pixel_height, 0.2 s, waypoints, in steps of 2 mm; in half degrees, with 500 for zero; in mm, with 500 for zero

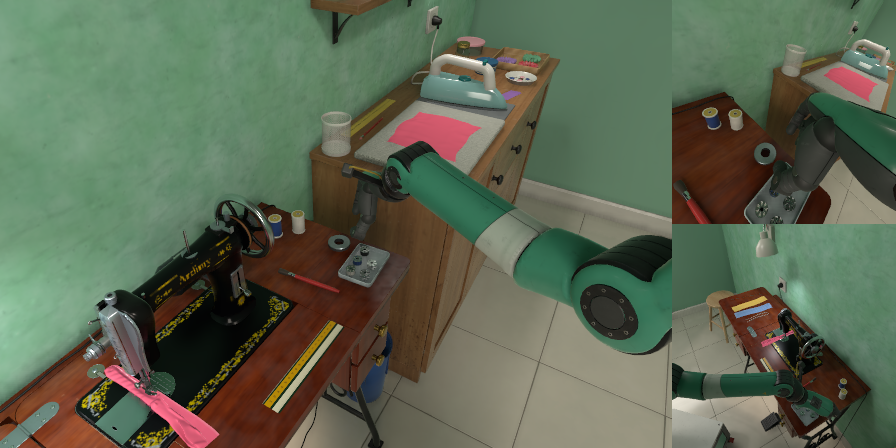R 43 606 787, -32 95 3, 7 0 100, 35, tips 23 20 140, 23 96 142, 8 55 93. Camera 1437, 0 61 79, 100 0 0

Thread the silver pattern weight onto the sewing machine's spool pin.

R347225410501501500501t500500500i500500500m500500500
